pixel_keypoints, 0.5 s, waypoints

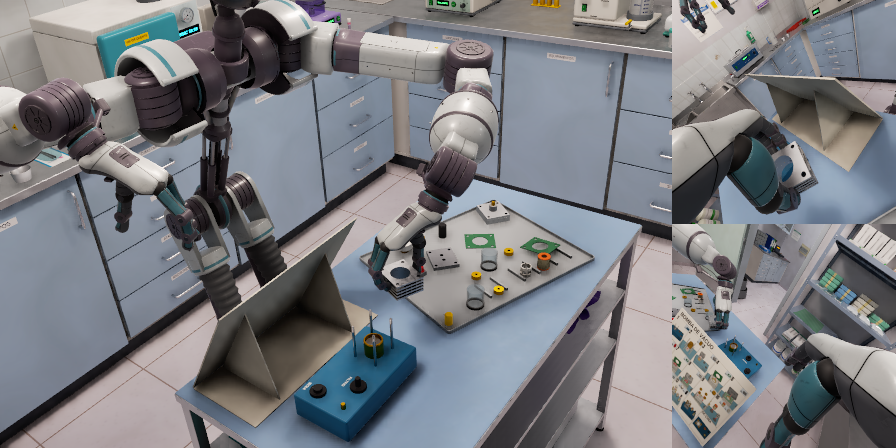R -309 9 1189, 8 84 54, 93 13 -35, 119, tips 21 -14 152, 30 130 154, 6 130 155. L 137 108 1492, 8 84 53, 88 -31 37, 62, tips 22 -16 153, 34 -98 155, 9 -99 154. Base. Camera 1075, -8 -84 -53

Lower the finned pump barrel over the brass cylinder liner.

R304415500288498500355515500t500500500i500500500m500500500 L545517461564589449531589476t502469495i498516498m499516496 B500500500
